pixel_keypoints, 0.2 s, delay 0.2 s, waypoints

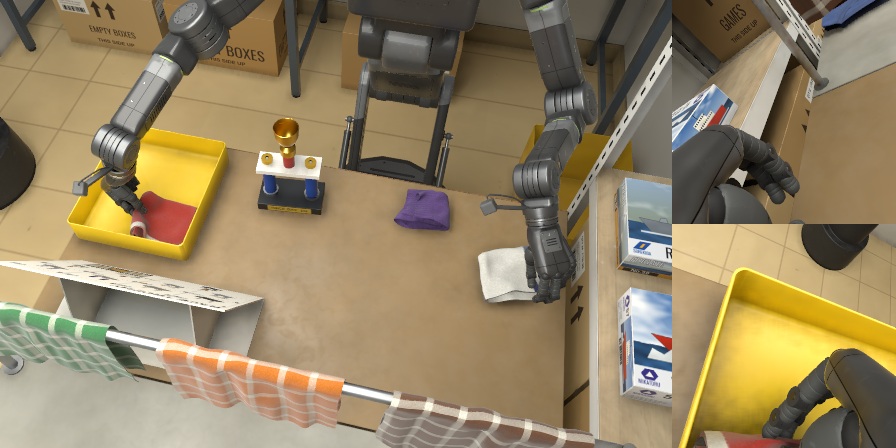R -452 -31 1341, 32 68 66, -76 -23 61, 1, tips 4 31 124, 22 44 123, 7 51 125, -10 43 56, -22 42 51. L 395 130 1180, 5 72 69, -23 -67 71, 20, tips 15 -29 124, 23 -65 125, 6 -64 125, -10 -41 65, -21 -39 60. Base. Camera 1173, 1 -54 -84

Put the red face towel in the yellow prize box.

R270429514299487518296485515t514536486i496488494m498484491r500500500l501500501 L710534500693583502703610498t500500500i500500500m500500500r500500500l501500499 B500500500
